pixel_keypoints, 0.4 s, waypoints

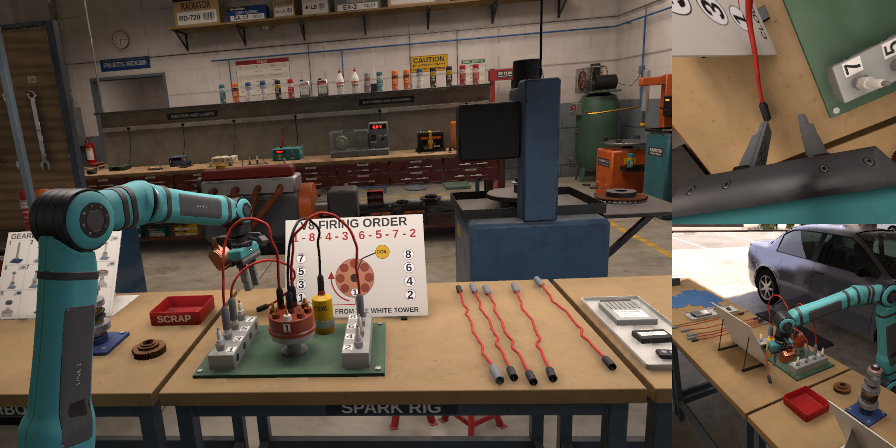R -255 181 1536, 20 96 18, -32 23 -92, 38. Base. Camera 598, -7 -97 -22

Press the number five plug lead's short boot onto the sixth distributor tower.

R422537522430588526419597529 B500500500
